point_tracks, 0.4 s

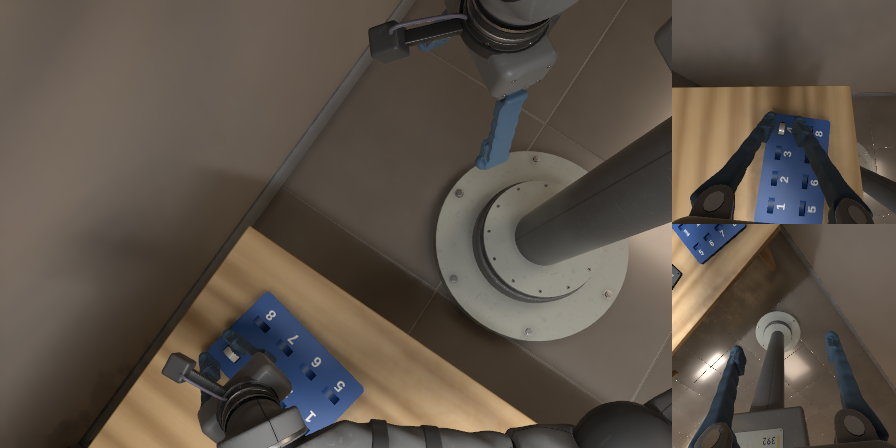R 129 -129 621, 1 19 98, -39 -90 18, 124. L -149 170 804, -35 -19 92, 71 -69 13, 26. Camera 890, 0 -19 -98
0: (491.0, 37.9, 0.503)
1: (493.4, 158.1, 0.608)
2: (432.1, 35.4, 0.633)
10: (240.1, 392.5, 0.694)
11: (234.2, 339.7, 0.807)
12: (208.6, 364.8, 0.802)

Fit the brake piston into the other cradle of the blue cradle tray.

0: (491.1, 38.0, 0.503)
1: (493.5, 158.2, 0.608)
2: (432.2, 35.5, 0.633)
10: (241.3, 392.6, 0.698)
11: (233.2, 341.6, 0.811)
12: (211.1, 363.4, 0.806)
